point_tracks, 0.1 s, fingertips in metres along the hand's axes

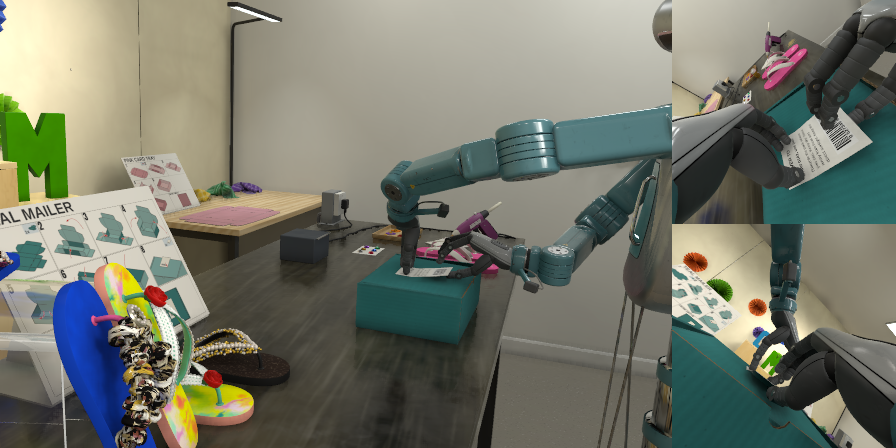R 240 91 1287, -79 48 38, -50 -86 4, 21, tips 15 27 124, 21 64 125, 4 64 125. L 158 91 1315, -4 98 19, -18 18 -97, 38, tips 15 -21 125, 21 -74 125, 4 -73 125. Base. Camera 1337, 4 -98 -19
0: (495.4, 239.0, 1.242)
1: (450.7, 273.2, 1.286)
2: (440.9, 256.5, 1.288)
3 thumb: (0.015, 0.027, 0.124)
4 index: (0.021, 0.064, 0.125)
5 middle: (0.004, 0.064, 0.125)
10: (410.1, 210.5, 1.292)
11: (405.7, 267.3, 1.287)
12: (407.4, 260.7, 1.343)
13 thumb: (0.015, -0.021, 0.125)
14 index: (0.021, -0.074, 0.125)
15 middle: (0.004, -0.073, 0.125)
base: (0.000, 0.000, 0.000)

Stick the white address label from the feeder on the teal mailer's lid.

0: (501.5, 237.9, 1.240)
1: (456.6, 272.5, 1.285)
2: (446.5, 255.3, 1.286)
3 thumb: (0.015, 0.026, 0.125)
5 middle: (0.004, 0.063, 0.125)
10: (409.7, 213.0, 1.293)
11: (405.4, 270.0, 1.285)
12: (407.3, 263.1, 1.345)
13 thumb: (0.014, -0.020, 0.125)
15 middle: (0.004, -0.078, 0.127)
